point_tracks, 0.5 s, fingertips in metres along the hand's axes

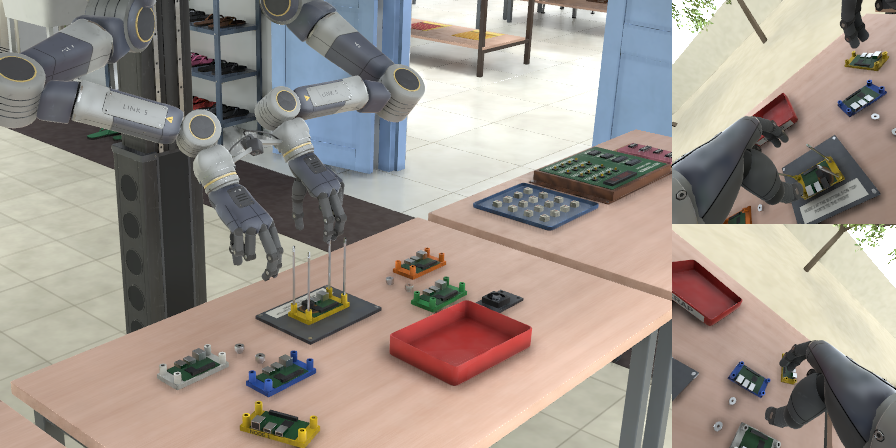R -138 68 1685, -1 93 37, 73 26 -64, 63, tips 15 8 125, 24 85 125, 6 86 125, -10 40 66, -21 39 60. L -39 9 1881, -1 93 37, -73 -26 63, 63, tips 15 -7 125, 24 -86 125, 6 -86 125, -10 -40 66, -21 -39 59. Base. Camera 1686, 1 -93 -37
0: (251.3, 196.2, 1.641)
1: (236.3, 256.6, 1.711)
2: (269.8, 270.8, 1.659)
3 thumb: (0.015, 0.008, 0.125)
4 index: (0.024, 0.085, 0.125)
5 middle: (0.006, 0.086, 0.125)
6 ring: (-0.010, 0.040, 0.066)
7 little: (-0.021, 0.039, 0.060)
10: (314.3, 166.9, 1.837)
11: (298.3, 222.1, 1.908)
12: (330.3, 233.8, 1.855)
13 thumb: (0.015, -0.007, 0.125)
14 index: (0.024, -0.086, 0.125)
15 middle: (0.006, -0.086, 0.125)
16 ring: (-0.010, -0.040, 0.066)
17 little: (-0.021, -0.039, 0.059)
base: (0.000, 0.000, 0.000)

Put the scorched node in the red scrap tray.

0: (251.5, 196.3, 1.641)
1: (236.6, 256.6, 1.712)
2: (270.0, 270.8, 1.659)
10: (312.9, 213.4, 1.870)
11: (297.1, 266.0, 1.940)
12: (328.4, 278.8, 1.888)
13 thumb: (0.015, -0.008, 0.125)
17 little: (-0.022, -0.039, 0.059)
